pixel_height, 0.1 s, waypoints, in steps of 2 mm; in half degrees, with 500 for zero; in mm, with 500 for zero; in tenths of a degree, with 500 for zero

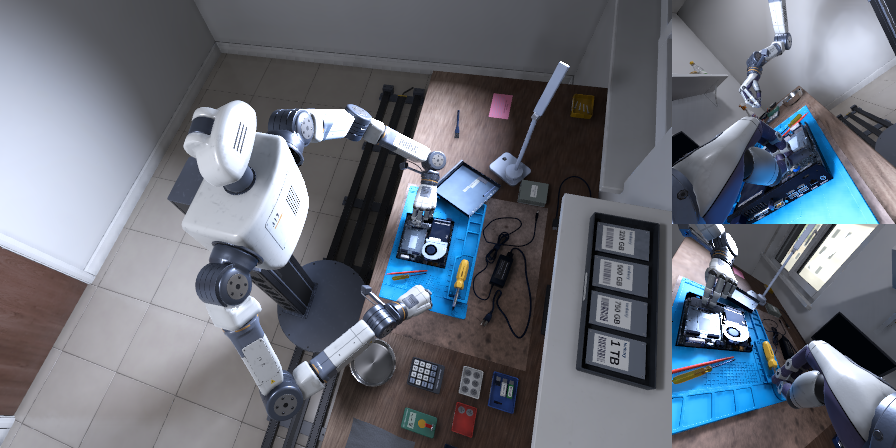R 39 1297 357, 25 95 17, 79 -30 54, 0, tips 16 48 121, 26 52 126, 5 48 124, -10 43 56, -22 42 51. L 56 1383 667, -15 87 -47, 26 50 83, 0, tips 15 -44 123, 23 -53 125, 6 -53 125, -10 -43 56, -22 -42 51. Base. Camera 2179, -16 89 44, 98 18 0

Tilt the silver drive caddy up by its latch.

R419302443500500500500t498496501i499498500m499503502r500498504l501498503 L417220397493500502501t506461474i494523487m498525483r500500500l500500500 B500500500
